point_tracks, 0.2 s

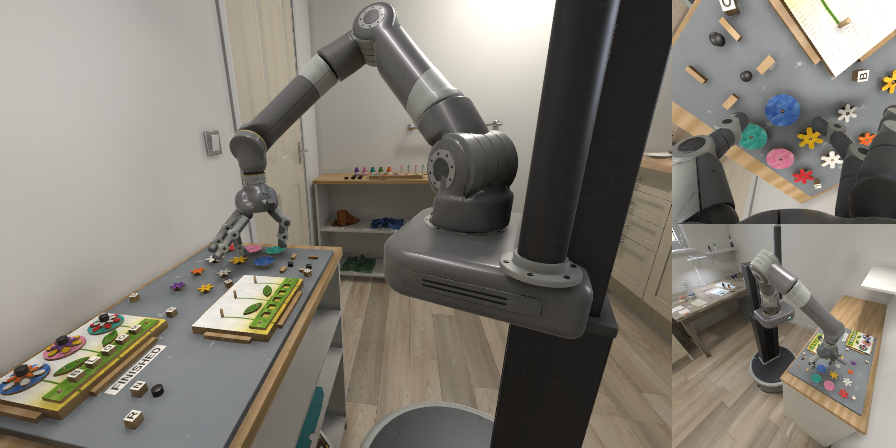R -209 61 864, 3 95 30, -84 19 -50, 87, tips 0 -61 176, 30 125 157, 0 49 178, -30 125 157. Base. Camera 401, -5 -95 -32
0: (256.3, 203.1, 0.828)
1: (278.5, 240.5, 0.891)
2: (241.9, 248.8, 0.837)
3: (0.000, -0.061, 0.176)
4: (0.030, 0.125, 0.157)
5: (0.000, 0.049, 0.178)
6: (-0.030, 0.125, 0.157)
base: (0.000, 0.000, 0.000)

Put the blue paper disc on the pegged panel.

0: (257.0, 206.9, 0.832)
1: (276.9, 244.2, 0.893)
2: (244.7, 251.6, 0.845)
3: (0.000, -0.051, 0.176)
5: (0.000, 0.046, 0.178)
6: (-0.030, 0.124, 0.157)
